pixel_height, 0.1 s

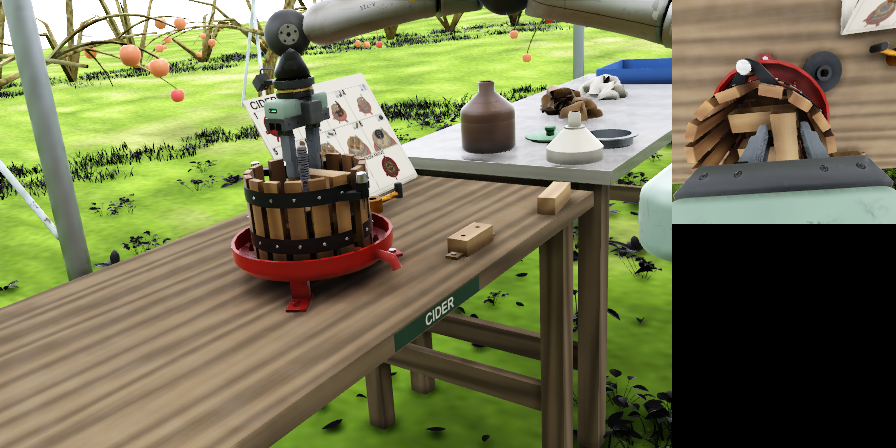R -83 265 1170, 0 100 0, 65 0 76, 46. Base. Camera 445, -3 30 95, 99 10 0

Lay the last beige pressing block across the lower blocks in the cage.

R301142221500500500500 B500500500
